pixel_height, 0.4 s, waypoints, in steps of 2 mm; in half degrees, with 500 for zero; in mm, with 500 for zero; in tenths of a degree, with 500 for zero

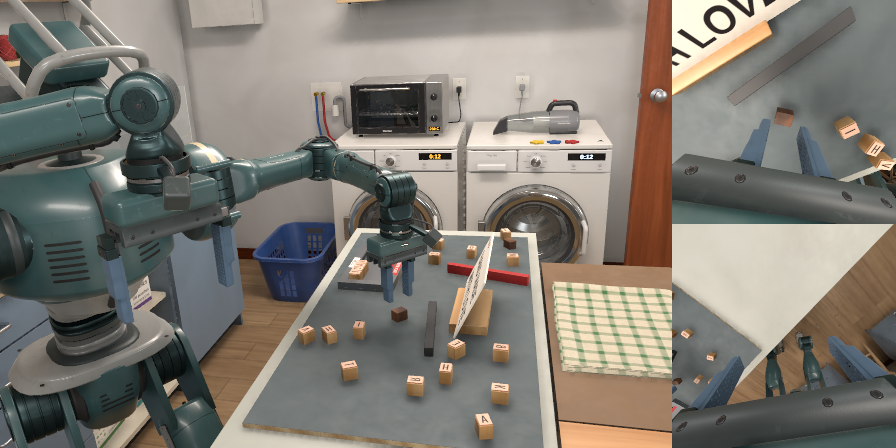R -194 282 617, 0 100 0, -77 0 -64, 110. L 86 529 1093, -1 100 0, -84 -1 -54, 36. Base. Camera 1456, -2 33 94, 100 7 0

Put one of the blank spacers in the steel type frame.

R177291587 L398305448500501500500 B500500500
